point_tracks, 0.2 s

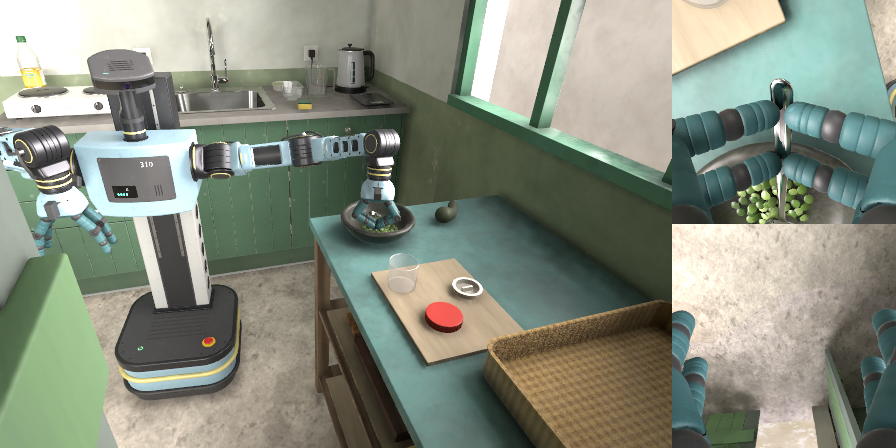R -554 45 881, -2 87 50, 99 -6 15, 112, tips 19 -66 131, 19 66 131, -19 66 131, -19 -66 131. L 100 14 1064, -4 95 31, -99 -8 9, 2, tips 18 8 108, 19 -10 110, -19 -9 109, -19 7 108. Base. Camera 633, 2 -87 -50
0: (58.2, 193.4, 0.821)
1: (42.0, 246.1, 0.871)
2: (108.6, 242.0, 0.891)
3: (0.019, -0.066, 0.131)
4: (0.019, 0.066, 0.131)
5: (-0.019, 0.066, 0.131)
6: (-0.019, -0.066, 0.131)
10: (377.3, 183.0, 1.027)
11: (369.6, 228.2, 1.065)
12: (378.1, 228.9, 1.063)
13: (0.018, 0.008, 0.108)
14: (0.019, -0.010, 0.110)
15: (-0.019, -0.009, 0.109)
16: (-0.019, 0.007, 0.108)
base: (0.000, 0.000, 0.000)

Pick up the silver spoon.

0: (58.1, 193.5, 0.821)
1: (42.0, 246.1, 0.871)
2: (108.6, 242.0, 0.891)
10: (377.0, 191.1, 1.039)
11: (369.9, 235.7, 1.076)
12: (377.6, 236.2, 1.074)
13: (0.018, 0.004, 0.104)
14: (0.019, -0.001, 0.101)
15: (-0.019, -0.001, 0.102)
16: (-0.019, 0.001, 0.102)
